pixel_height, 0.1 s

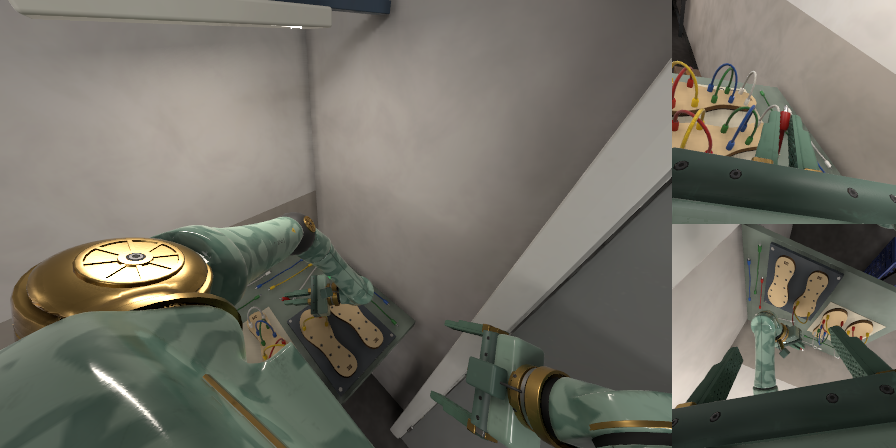R 182 402 143, -31 76 57, -37 45 -81, 100. L -142 600 381, -98 18 0, -6 -29 95, 11. Base. Head 46 39. Camera 773, 0 63 78, 100 0 0

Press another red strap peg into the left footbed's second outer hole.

R447359370 L288298173500499498489
